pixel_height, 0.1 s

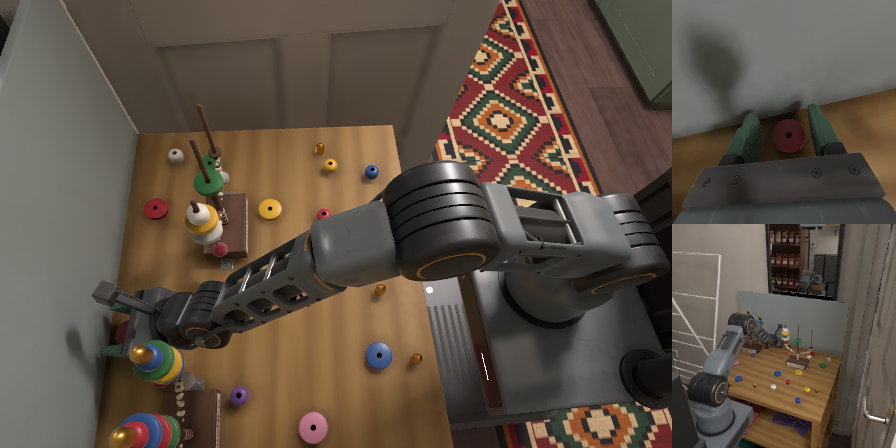R -297 676 138, -86 52 -1, -1 0 100, 56. Base. Camera 716, 5 90 44, 100 -6 0

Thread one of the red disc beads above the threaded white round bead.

R121329037
